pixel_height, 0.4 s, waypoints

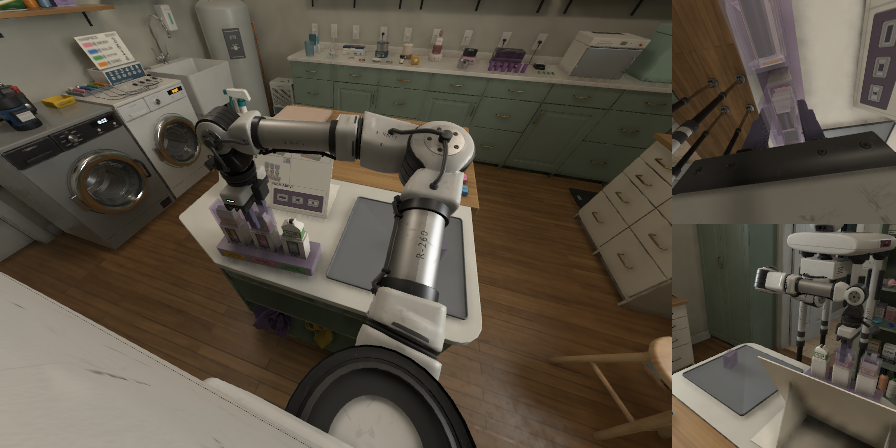R -194 404 394, 4 100 2, 24 -3 97, 37. Base. Camera 562, 0 74 68, 100 0 0

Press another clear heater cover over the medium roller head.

R259217154498500503489 B500500500
